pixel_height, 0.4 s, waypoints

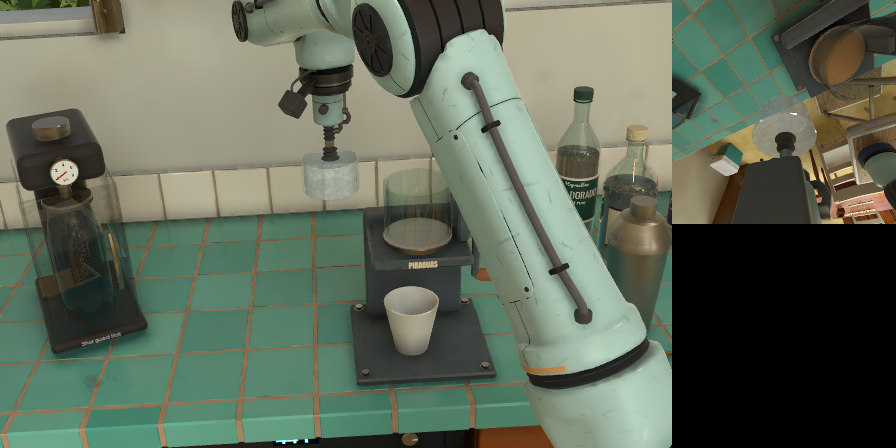R -28 419 1009, -1 100 0, 98 1 -22, 0. Camera 738, -2 46 89, 100 5 0

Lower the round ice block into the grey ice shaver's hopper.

R390133344500500500500
